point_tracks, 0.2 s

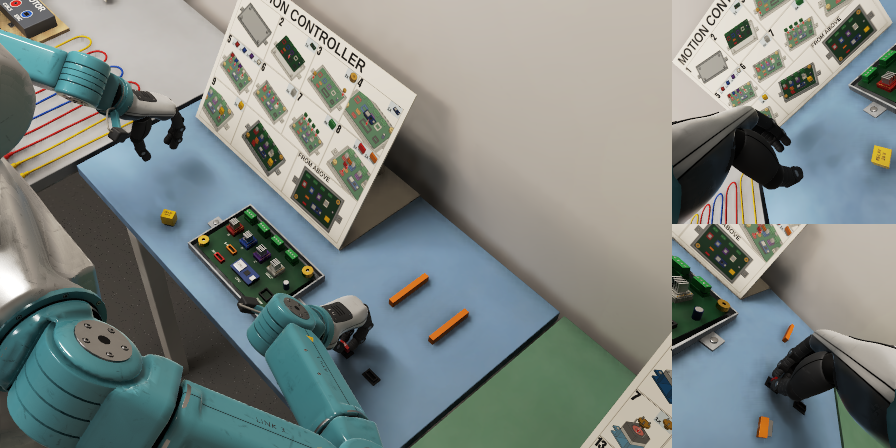R 12 179 1257, 6 58 81, 77 -54 33, 1, tips 15 39 124, 22 54 125, 4 55 126. L -306 -132 1432, -7 64 76, -74 48 -48, 36, tips 15 -21 124, 21 -72 125, 5 -72 125. Base. Camera 1917, 1 -63 -78
0: (338.6, 301.6, 1.159)
1: (337.4, 345.1, 1.254)
2: (347.9, 337.1, 1.260)
3: (0.015, 0.039, 0.124)
4: (0.022, 0.054, 0.125)
5: (0.004, 0.055, 0.126)
10: (151.4, 93.6, 1.340)
11: (144.3, 153.6, 1.418)
12: (171.4, 139.5, 1.445)
13: (0.015, -0.021, 0.124)
14: (0.021, -0.072, 0.125)
15: (0.005, -0.072, 0.125)
base: (0.000, 0.000, 0.000)

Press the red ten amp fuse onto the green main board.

0: (338.6, 301.6, 1.159)
1: (337.5, 345.0, 1.254)
2: (347.7, 337.3, 1.261)
3: (0.016, 0.052, 0.120)
4: (0.021, 0.046, 0.122)
5: (0.005, 0.049, 0.123)
10: (151.4, 93.6, 1.340)
11: (144.2, 153.6, 1.418)
12: (171.5, 139.4, 1.445)
13: (0.015, -0.021, 0.125)
14: (0.021, -0.073, 0.125)
15: (0.004, -0.072, 0.125)
